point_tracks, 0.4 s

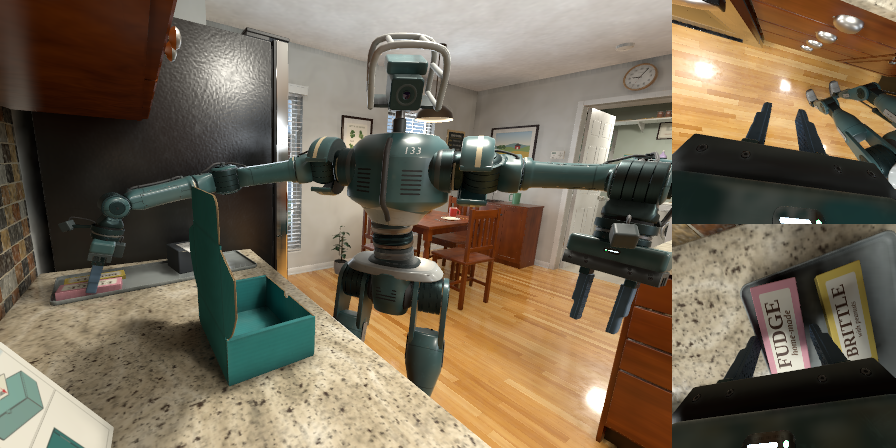R -629 152 788, -28 96 3, -54 -19 82, 68. L 397 144 466, -18 97 15, -54 -23 81, 34. Base. Camera 1266, 3 -98 -19
0: (104.6, 237.5, 0.784)
1: (90.7, 287.9, 0.751)
2: (94.6, 276.1, 0.824)
10: (618.7, 241.4, 0.448)
11: (572.8, 308.6, 0.488)
12: (616.6, 325.5, 0.444)
base: (0.000, 0.000, 0.000)

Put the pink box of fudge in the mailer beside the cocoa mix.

0: (104.6, 237.5, 0.783)
1: (91.0, 287.1, 0.756)
2: (94.4, 276.8, 0.819)
10: (618.5, 241.5, 0.448)
11: (572.7, 308.7, 0.488)
12: (616.4, 325.6, 0.444)
